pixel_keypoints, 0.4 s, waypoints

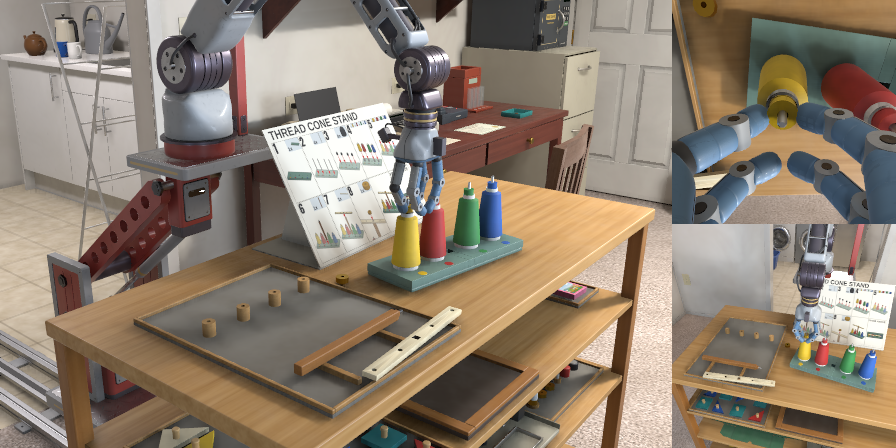R 150 -34 1383, 0 95 32, 64 -24 73, 16, tips 18 -16 146, 18 15 146, -18 10 145, -18 -10 145. Base. Camera 564, 0 -95 -32

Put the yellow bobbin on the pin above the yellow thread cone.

R582378502574476499586468502t500499500i500501500m500500500r500500500 B499500500
